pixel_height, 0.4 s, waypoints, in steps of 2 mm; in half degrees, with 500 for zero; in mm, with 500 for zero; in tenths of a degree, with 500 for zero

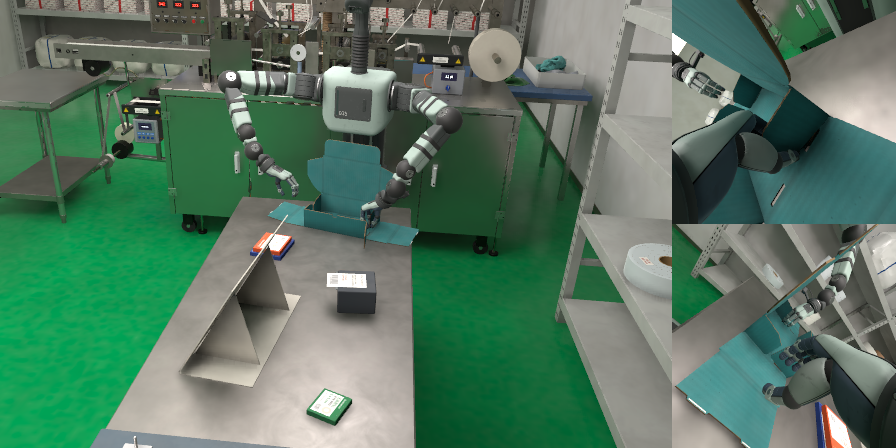R -152 930 2166, 20 98 -7, 91 -21 -35, 42, tips 13 19 103, 18 73 106, 4 74 105, -10 74 103. L 161 999 2056, -1 100 0, 82 1 -57, 0, tips 12 -33 104, 19 -43 106, 3 -44 104, -10 -38 101. Base. Camera 1814, 1 44 90, 100 -3 0

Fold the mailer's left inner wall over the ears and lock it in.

R279200422485500462512t499488501i500500500m500500500 L370226401501500499500t502488496i498509496m500502499r500500500 B500500500
